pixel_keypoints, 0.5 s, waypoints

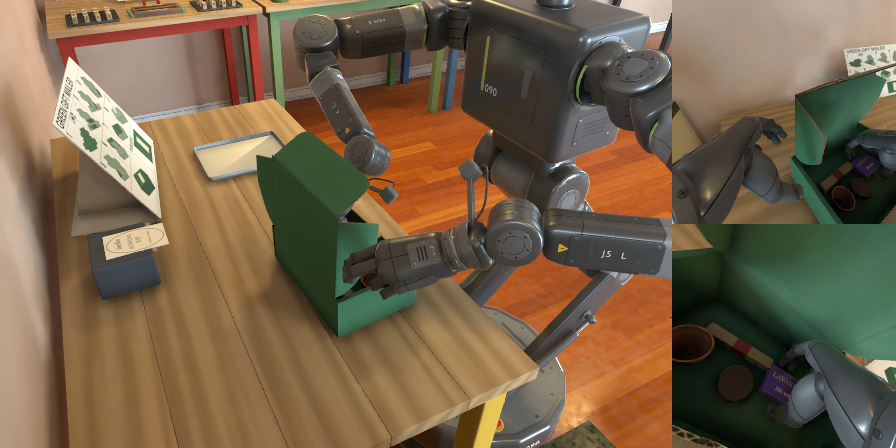R -22 67 1041, 0 81 58, -86 30 -41, 58, tips 15 11 124, 24 84 125, 6 84 125, -10 41 64, -22 39 59. L 63 72 790, -33 37 87, 93 -4 37, 72, tips 15 -4 125, 23 -93 125, 6 -89 125, -10 -40 65, -21 -39 59. Base. Camera 1463, -1 -81 -59

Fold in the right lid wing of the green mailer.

R488480507507542508471562506t501498500i500501500m500501500r500500500l500500499 L587517602576583567529593550t500502500i500503501m500498500r500500500l501500499 B500500500
